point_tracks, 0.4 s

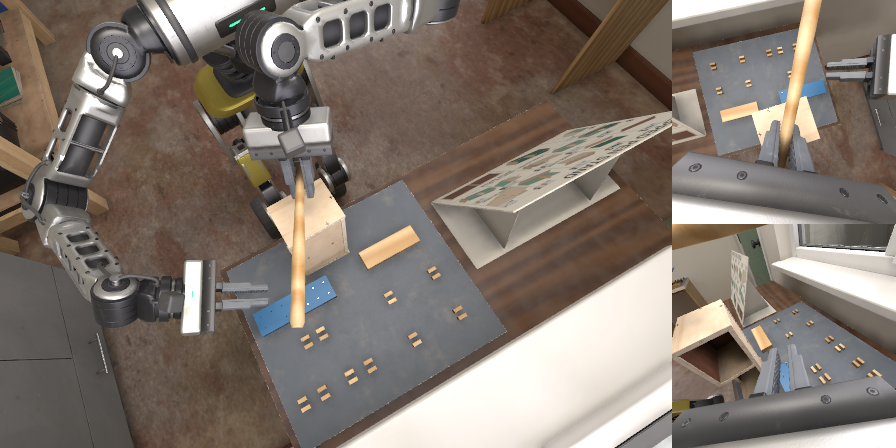R -128 121 585, 93 4 37, 10 93 -35, 12. L -52 -54 531, 10 69 71, -99 5 9, 12. Base. Camera 806, -6 -34 -94
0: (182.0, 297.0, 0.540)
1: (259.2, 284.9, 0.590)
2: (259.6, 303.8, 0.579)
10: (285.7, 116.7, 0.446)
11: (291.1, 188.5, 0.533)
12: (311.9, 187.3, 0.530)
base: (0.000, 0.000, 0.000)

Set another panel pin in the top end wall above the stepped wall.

0: (215.8, 303.4, 0.643)
1: (279.3, 293.8, 0.692)
2: (279.6, 310.1, 0.681)
10: (285.7, 116.3, 0.446)
11: (295.1, 188.0, 0.532)
12: (307.9, 187.2, 0.530)
